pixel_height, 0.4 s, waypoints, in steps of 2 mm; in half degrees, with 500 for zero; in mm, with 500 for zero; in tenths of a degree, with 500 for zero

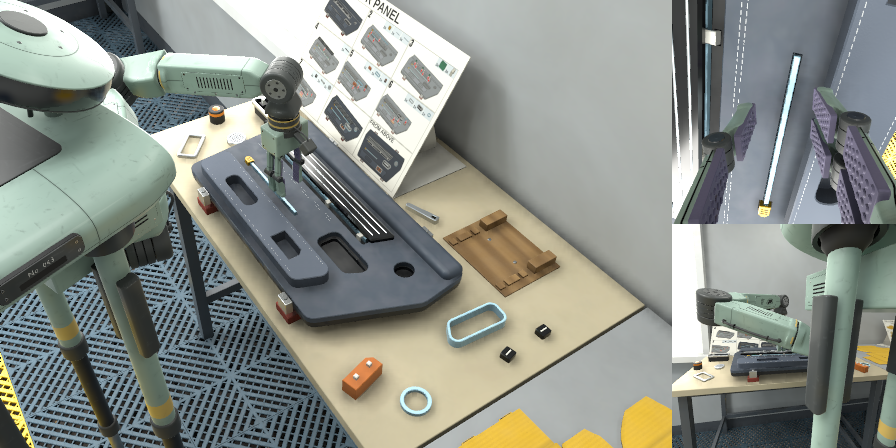R -102 963 1143, 0 100 0, -73 0 -69, 44. Base. Camera 1903, 0 69 72, 100 0 0

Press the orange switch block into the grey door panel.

R305220470500443500500 B500500500
